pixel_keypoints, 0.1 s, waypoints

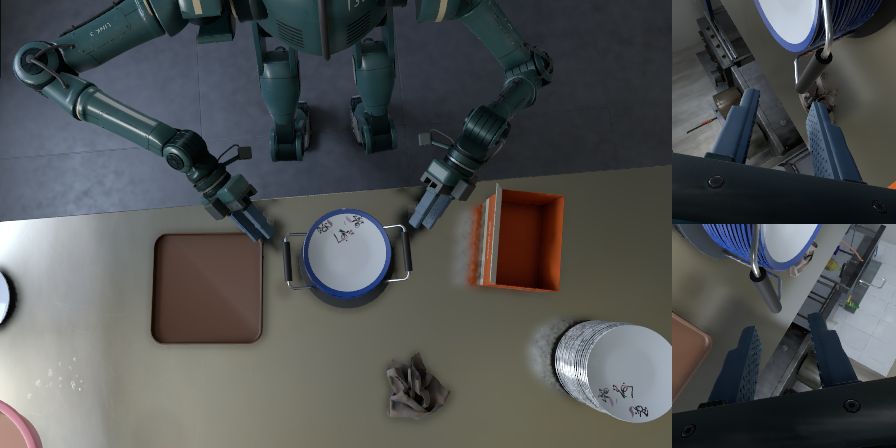R -145 17 1019, 60 71 36, 64 -16 -76, 38. L 168 -6 1011, -47 80 36, 66 4 75, 38. Base. Camera 2000, -2 -13 -99

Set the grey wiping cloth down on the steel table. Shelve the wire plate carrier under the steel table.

R386448521419516520435511521 L616423533590499531575497533
